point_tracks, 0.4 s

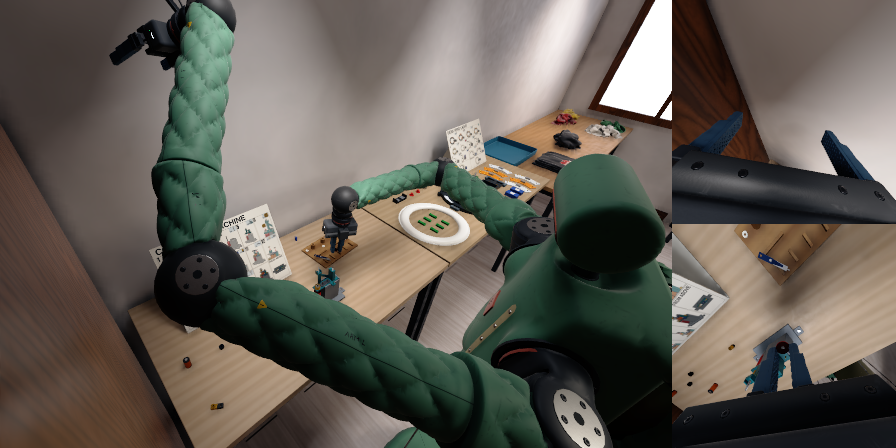R 0 88 1144, -13 80 59, 94 -8 33, 16. L -416 -352 691, -88 18 44, 36 -33 87, 110. Base. Camera 950, 6 -80 -60
0: (339.9, 220.8, 1.073)
1: (330.3, 248.2, 1.138)
2: (339.8, 247.1, 1.150)
10: (179.5, 35.7, 0.639)
11: (167.3, 63.3, 0.748)
12: (113.5, 56.7, 0.635)
base: (0.000, 0.000, 0.000)

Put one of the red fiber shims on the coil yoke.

0: (333.3, 240.5, 1.008)
1: (323.1, 268.4, 1.072)
2: (332.5, 267.0, 1.084)
10: (179.4, 35.8, 0.639)
11: (167.2, 63.4, 0.748)
12: (113.5, 56.8, 0.635)
